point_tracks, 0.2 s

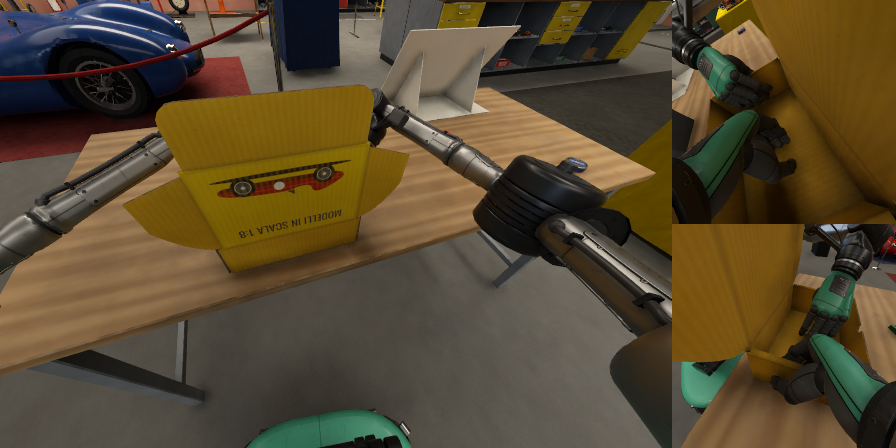R 23 -25 519, 14 93 33, -94 23 -25, 5, tips 22 36 123, 21 55 123, 4 56 123, -12 56 121, -28 62 109. L -127 10 506, -1 81 59, -95 17 -25, 25, tips 15 -27 124, 20 -67 125, 4 -67 125, -13 -67 122, -28 -70 109. Base. Head -9 35. Camera 1193, 3 -66 -75
0: (337.7, 154.2, 0.479)
1: (350.8, 210.3, 0.522)
2: (340.1, 212.8, 0.516)
3: (0.022, 0.036, 0.123)
4: (0.021, 0.055, 0.123)
5: (0.004, 0.056, 0.123)
6: (-0.012, 0.056, 0.121)
7: (-0.028, 0.062, 0.109)
10: (265.3, 175.0, 0.435)
11: (263.5, 229.9, 0.500)
12: (285.5, 226.0, 0.511)
13: (0.015, -0.027, 0.124)
14: (0.020, -0.067, 0.125)
15: (0.004, -0.067, 0.125)
16: (-0.013, -0.067, 0.122)
17: (-0.028, -0.070, 0.109)
base: (0.000, 0.000, 0.000)
head: (-0.150, 0.619)

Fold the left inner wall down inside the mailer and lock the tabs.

0: (337.5, 162.6, 0.499)
1: (352.0, 216.7, 0.534)
2: (338.6, 219.7, 0.527)
3: (0.015, 0.025, 0.123)
4: (0.020, 0.060, 0.123)
5: (0.005, 0.047, 0.118)
6: (-0.011, 0.047, 0.117)
7: (-0.028, 0.067, 0.110)
10: (266.4, 178.8, 0.446)
11: (262.8, 232.9, 0.508)
12: (285.8, 229.1, 0.520)
13: (0.015, -0.026, 0.124)
15: (0.004, -0.073, 0.128)
16: (-0.013, -0.068, 0.123)
17: (-0.028, -0.069, 0.109)
